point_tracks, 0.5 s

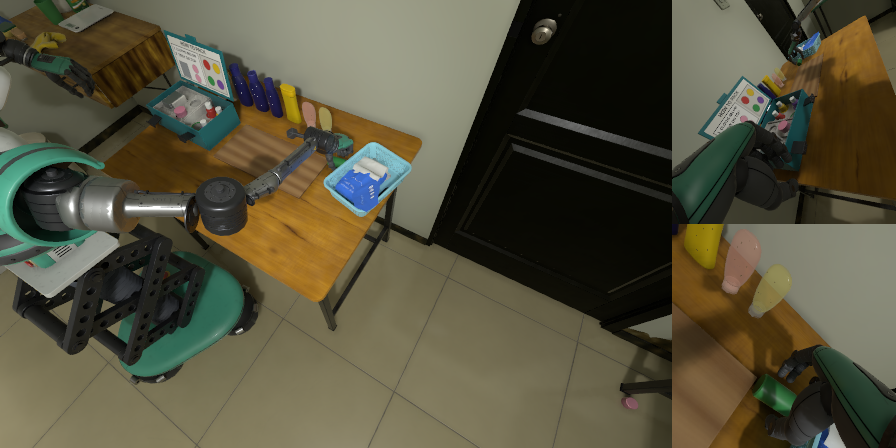R 5 -217 1047, 11 52 85, 42 -80 43, 51, tips 15 14 124, 24 80 125, 7 80 125, -10 40 66, -22 39 60. L -851 -442 1044, 24 49 84, -97 14 19, 22, tips 15 -29 125, 21 -65 125, 4 -65 126, -13 -66 122, -28 -68 109. Base. Camera 1528, -7 -51 -86
0: (332.2, 131.7, 0.945)
1: (331.9, 166.6, 1.031)
2: (340.7, 151.5, 1.062)
3: (0.015, 0.014, 0.124)
4: (0.024, 0.080, 0.125)
5: (0.007, 0.080, 0.125)
6: (-0.010, 0.040, 0.066)
7: (-0.022, 0.039, 0.060)
10: (46.6, 58.6, 0.944)
11: (77.8, 93.4, 1.048)
12: (87.8, 90.6, 1.040)
13: (0.015, -0.029, 0.125)
14: (0.021, -0.065, 0.125)
15: (0.004, -0.065, 0.126)
16: (-0.013, -0.066, 0.122)
17: (-0.028, -0.068, 0.109)
base: (0.000, 0.000, 0.000)

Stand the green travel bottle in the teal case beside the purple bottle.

0: (332.3, 133.5, 0.951)
1: (332.2, 167.8, 1.038)
2: (340.7, 153.1, 1.069)
3: (0.015, 0.016, 0.124)
4: (0.024, 0.079, 0.125)
5: (0.007, 0.079, 0.125)
7: (-0.021, 0.039, 0.060)
10: (46.7, 58.7, 0.944)
11: (77.7, 93.4, 1.048)
12: (87.9, 90.6, 1.040)
16: (-0.013, -0.065, 0.122)
